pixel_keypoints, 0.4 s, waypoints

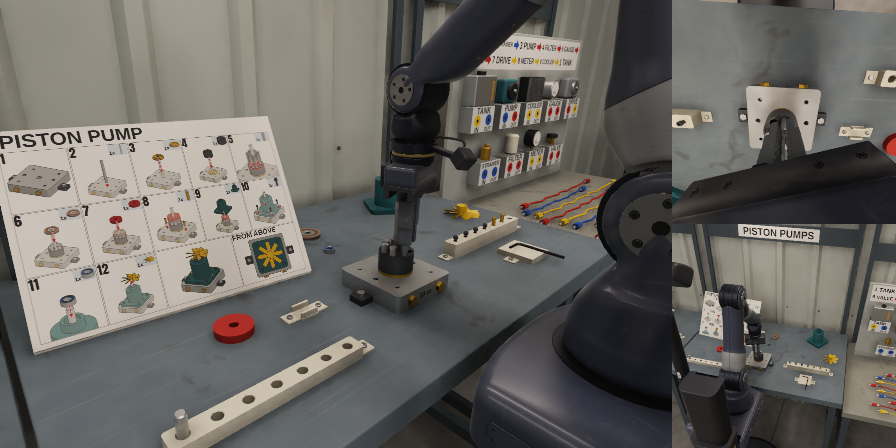R 114 18 684, -1 94 35, -48 30 -82, 10. Base. Camera 352, 1 -94 -34

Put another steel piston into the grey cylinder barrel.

R575409503572516497567522509 B500500500
